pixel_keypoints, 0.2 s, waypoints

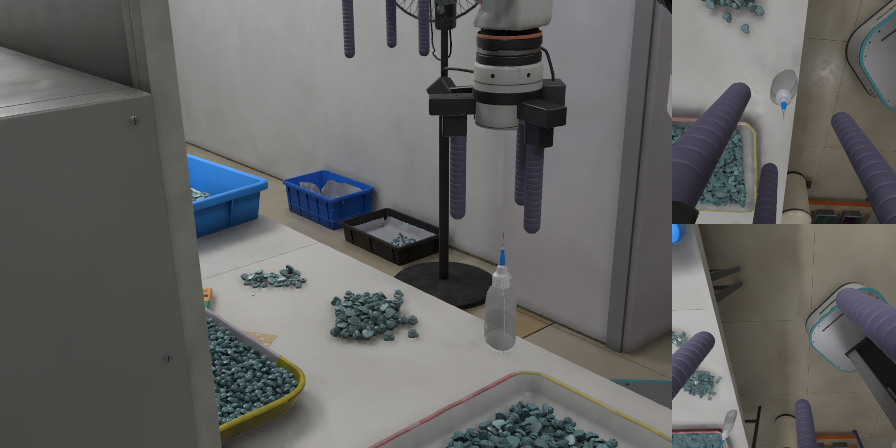R 83 -281 1218, 5 93 35, 15 -36 92, 116. L 179 -17 822, 5 93 36, 59 -31 75, 80. Camera 446, -5 -93 -35

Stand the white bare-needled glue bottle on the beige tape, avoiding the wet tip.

R549128500547244500554226500 L667335507
